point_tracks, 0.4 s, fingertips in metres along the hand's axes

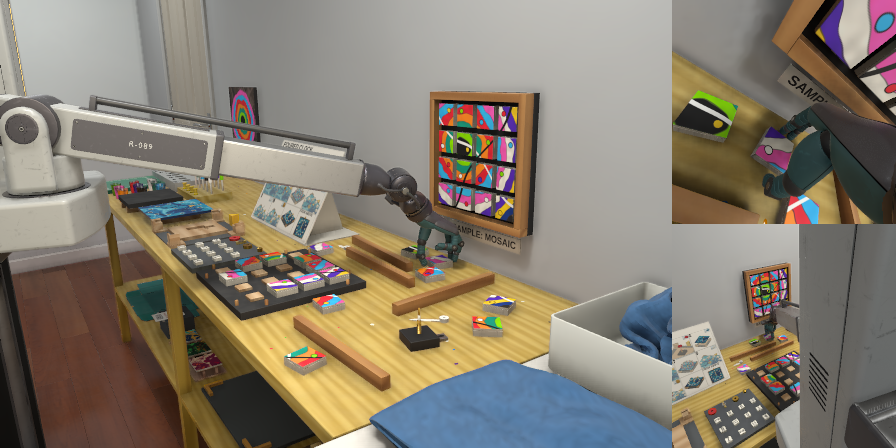R 254 85 1420, 4 96 26, 94 -13 31, 64, tips 15 8 122, 23 87 123, 7 87 122, -9 31 79, -18 32 70. Base. Camera 1289, -4 -96 -26
0: (438.1, 210.5, 1.388)
1: (422.7, 260.0, 1.407)
2: (452.6, 255.0, 1.433)
3 thumb: (0.015, 0.008, 0.122)
4 index: (0.023, 0.087, 0.123)
5 middle: (0.007, 0.087, 0.122)
6 ring: (-0.009, 0.031, 0.079)
7 little: (-0.018, 0.032, 0.070)
base: (0.000, 0.000, 0.000)

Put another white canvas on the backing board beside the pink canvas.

0: (438.0, 211.1, 1.389)
1: (424.1, 260.4, 1.409)
2: (451.3, 255.8, 1.432)
3 thumb: (0.015, 0.013, 0.122)
4 index: (0.023, 0.083, 0.123)
5 middle: (0.007, 0.082, 0.123)
